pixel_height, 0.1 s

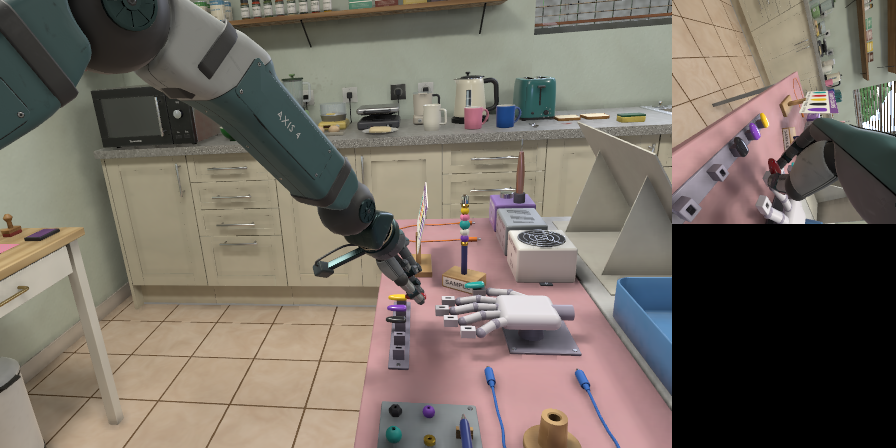R 108 369 712, 49 87 -6, 17 -2 99, 4, tips 15 33 124, 16 59 126, 7 45 63. Base. Camera 452, -2 32 95, 100 7 0

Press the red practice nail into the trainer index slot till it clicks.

R435284083499501501496t501509498i501491497m500500500 B500500500
